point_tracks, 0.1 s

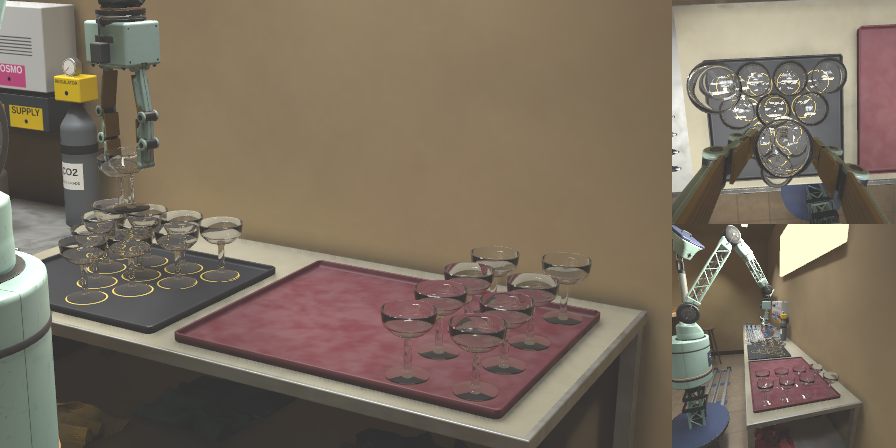R -383 -132 2024, 1 97 25, 75 16 -64, 83. Base. Camera 1459, 1 -96 -27
0: (124.0, 86.5, 1.994)
1: (110.4, 148.1, 2.057)
2: (145.6, 154.8, 1.991)
base: (0.000, 0.000, 0.000)

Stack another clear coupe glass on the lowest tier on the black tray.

0: (109.5, 85.5, 2.027)
1: (96.9, 146.0, 2.088)
2: (129.2, 152.5, 2.030)
